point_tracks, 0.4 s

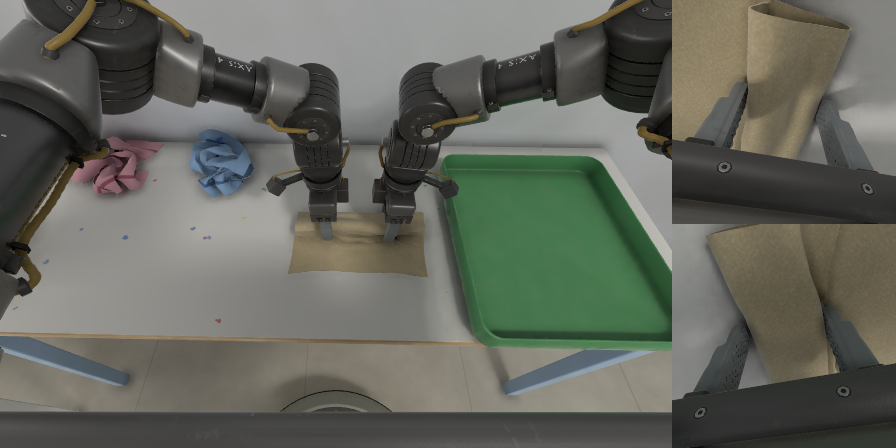R 109 -4 677, -5 57 82, -3 82 -57, 64. L -17 -6 678, 5 58 82, 2 -82 58, 61. Base. Head 0 55. Camera 570, 0 -57 -82
0: (399.4, 182.0, 0.578)
1: (385.9, 205.0, 0.701)
2: (388.6, 238.0, 0.652)
10: (322.1, 180.7, 0.580)
11: (327.6, 204.7, 0.701)
12: (326.3, 236.3, 0.654)
base: (0.000, 0.000, 0.000)
head: (0.001, 0.959)

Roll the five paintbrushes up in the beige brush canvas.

0: (399.1, 179.9, 0.581)
1: (385.7, 204.3, 0.702)
2: (388.2, 234.7, 0.657)
10: (322.1, 178.7, 0.583)
11: (327.7, 203.6, 0.703)
12: (326.4, 233.3, 0.658)
